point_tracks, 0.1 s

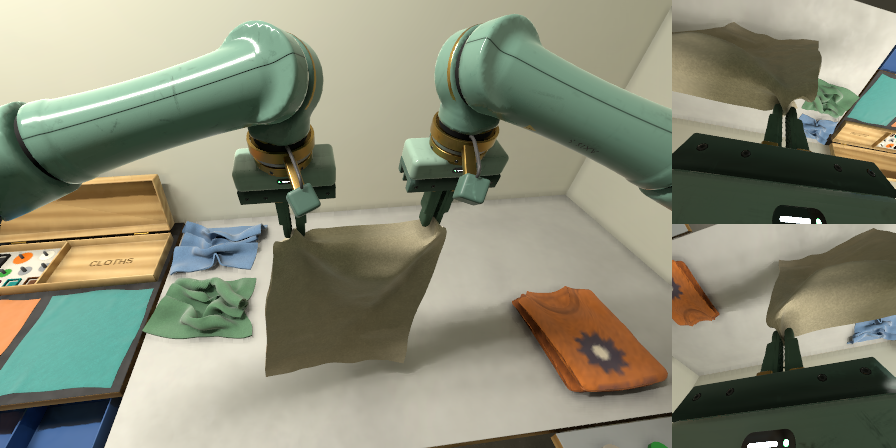R 136 -11 459, -2 64 77, -99 7 -8, 4. L -58 4 444, -1 65 76, -99 8 -7, 7. Base. Head -6 40. Camera 1471, 0 -76 -65
0: (455.8, 146.3, 0.367)
1: (438.0, 214.5, 0.460)
2: (421.6, 215.6, 0.458)
10: (283.0, 156.5, 0.353)
11: (283.6, 226.7, 0.443)
12: (302.8, 225.2, 0.445)
base: (0.000, 0.000, 0.000)
head: (-0.097, 0.701)

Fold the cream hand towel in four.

0: (454.4, 144.8, 0.368)
1: (436.0, 213.2, 0.461)
2: (421.6, 214.2, 0.460)
10: (282.3, 155.0, 0.354)
11: (282.8, 225.2, 0.445)
12: (302.6, 223.6, 0.447)
